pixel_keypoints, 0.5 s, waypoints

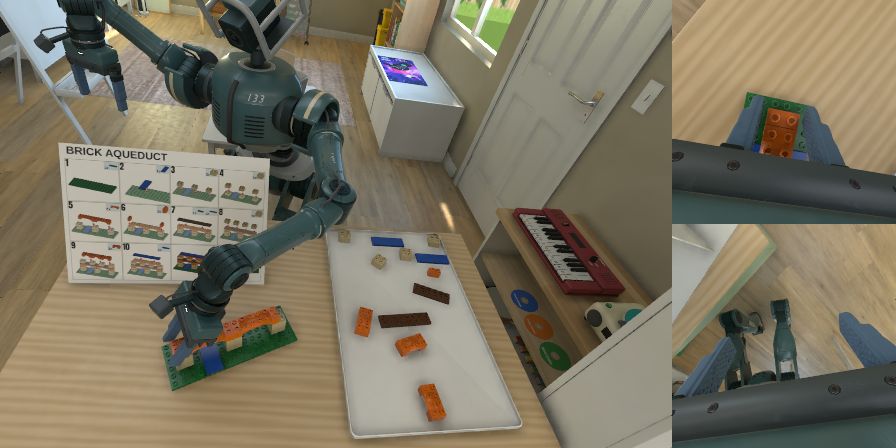R -559 -304 879, -17 73 66, -89 -40 22, 110. L -298 227 672, -57 75 33, -49 -64 59, 42. Base. Camera 1526, 17 -73 -66

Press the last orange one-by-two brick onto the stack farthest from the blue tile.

R254231500 L383591486349640488360680489 B500500500
